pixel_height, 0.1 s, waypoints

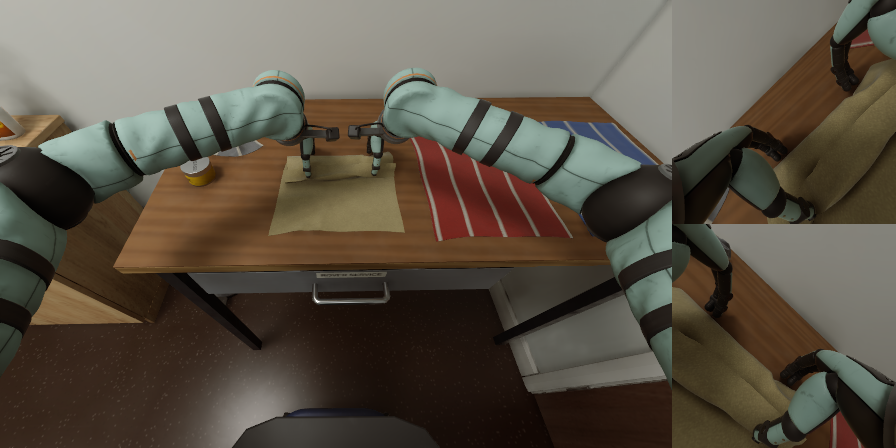R 82 383 453, -8 100 -4, 0 4 100, 61, tips 13 3 104, 18 77 106, 3 77 105. L -59 384 449, 8 100 -4, 0 -4 -100, 62, tips 13 -2 104, 18 -78 106, 3 -77 105. Base. Head 0 39. Camera 525, 0 81 59, 100 0 0

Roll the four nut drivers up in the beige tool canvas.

R372161134498500499501t500499500i500499500m500499500 L308162135500500500501t500500500i500500500m500500500 B500500500 E496499
